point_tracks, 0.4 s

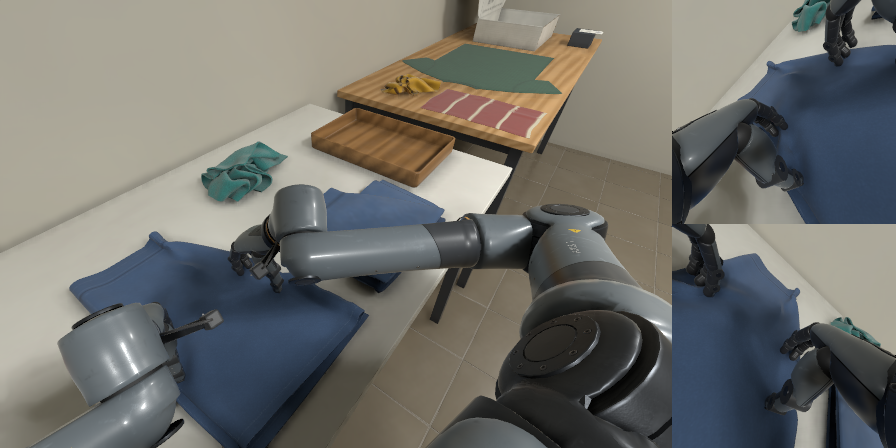R -146 99 627, 0 74 67, -82 -38 42, 69, tips 16 4 124, 27 90 125, 6 90 124, -16 90 121. L -262 201 516, 1 74 67, 60 53 -60, 69, tips 16 -4 123, 27 -90 125, 6 -90 124, -16 -90 121. Base. Head -35 42. Camera 1319, 0 -74 -67
0: (247.4, 229.1, 0.547)
1: (276.1, 285.7, 0.608)
2: (242.1, 264.9, 0.646)
3: (0.016, 0.004, 0.124)
4: (0.027, 0.090, 0.125)
5: (0.006, 0.090, 0.124)
6: (-0.016, 0.090, 0.121)
10: (137.4, 307.2, 0.436)
11: (177.4, 373.8, 0.489)
12: (160.5, 330.3, 0.543)
13: (0.016, -0.004, 0.123)
14: (0.027, -0.090, 0.125)
15: (0.006, -0.090, 0.124)
16: (-0.016, -0.090, 0.121)
base: (0.000, 0.000, 0.000)
head: (-0.610, 0.735)

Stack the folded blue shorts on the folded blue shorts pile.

0: (247.9, 230.9, 0.550)
1: (276.5, 287.1, 0.611)
2: (242.5, 266.2, 0.649)
4: (0.027, 0.089, 0.125)
10: (138.7, 308.8, 0.439)
11: (178.3, 375.0, 0.492)
12: (161.4, 331.4, 0.546)
13: (0.017, -0.004, 0.123)
15: (0.006, -0.091, 0.125)
head: (-0.608, 0.735)
